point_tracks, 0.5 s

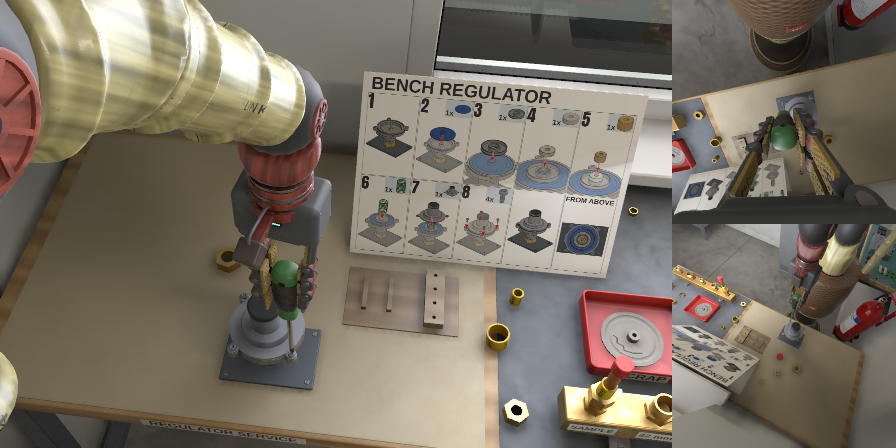R -59 77 818, -3 64 76, -96 -24 16, 30. Camera 950, 1 -61 -79
0: (282.0, 222.7, 0.727)
1: (305.3, 293.7, 0.814)
2: (264.9, 282.9, 0.822)

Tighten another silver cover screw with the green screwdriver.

0: (275.1, 225.3, 0.727)
1: (295.9, 277.7, 0.830)
2: (273.6, 301.3, 0.810)
